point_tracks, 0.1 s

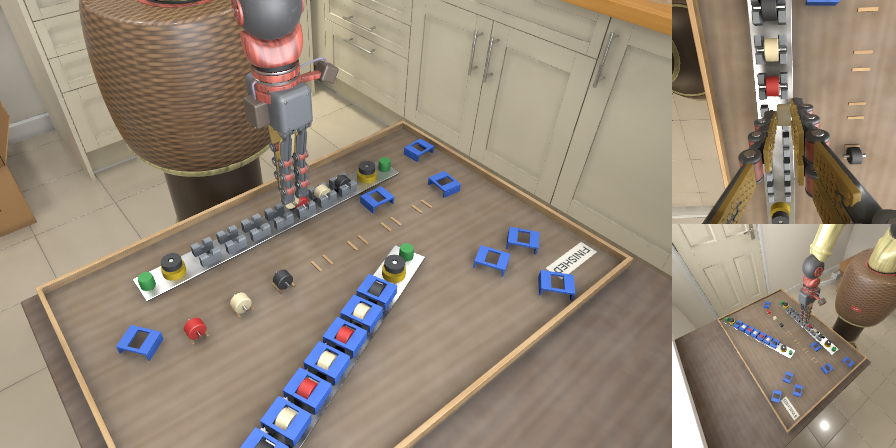R -73 -61 829, 3 73 68, 61 52 -59, 15. Base. Camera 599, -2 -74 -67
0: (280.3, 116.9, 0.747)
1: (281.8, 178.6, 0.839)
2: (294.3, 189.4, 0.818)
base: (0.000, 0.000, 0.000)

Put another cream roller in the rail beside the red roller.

0: (269.3, 119.7, 0.751)
1: (273.7, 183.1, 0.838)
2: (280.7, 189.4, 0.827)
